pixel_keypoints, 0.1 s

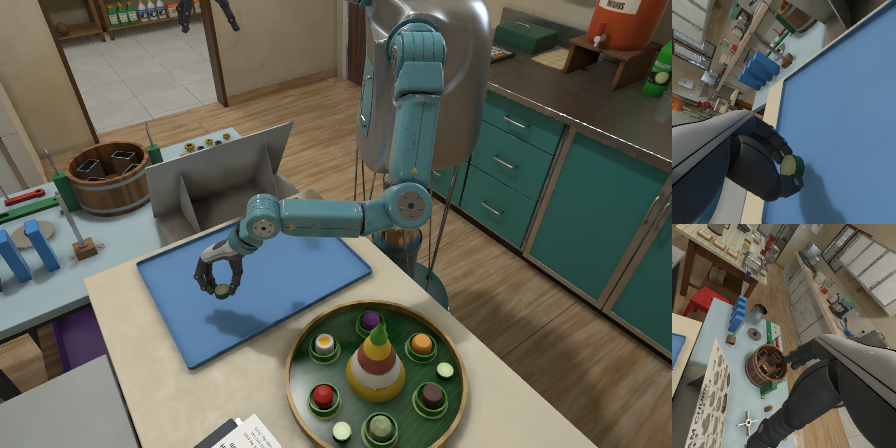R -295 -463 1056, 1 76 65, -100 2 -2, 96, tips 15 -12 123, 21 106 124, 4 106 125. L -247 139 980, -5 89 45, 98 14 -17, 27, tips 15 -26 124, 21 -68 125, 4 -68 125. Base. Camera 813, 0 -76 -65

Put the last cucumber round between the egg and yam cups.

R364129500399204500350205500 L408527490419600493404599488t501490498i500507498m500502499
